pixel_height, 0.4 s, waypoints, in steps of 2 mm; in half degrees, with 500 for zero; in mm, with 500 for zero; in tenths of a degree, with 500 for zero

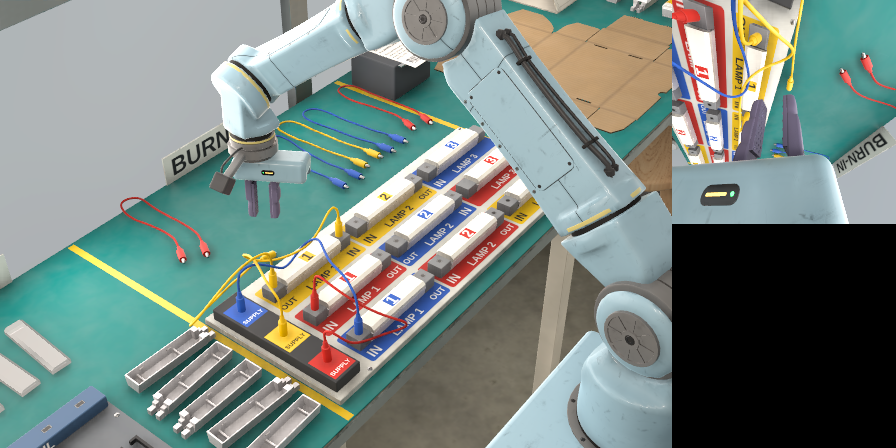R -145 820 1114, -2 99 -12, -98 0 18, 20. Base. Camera 1750, -2 61 79, 100 4 0

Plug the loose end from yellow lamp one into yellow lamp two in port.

R257247424552500491500
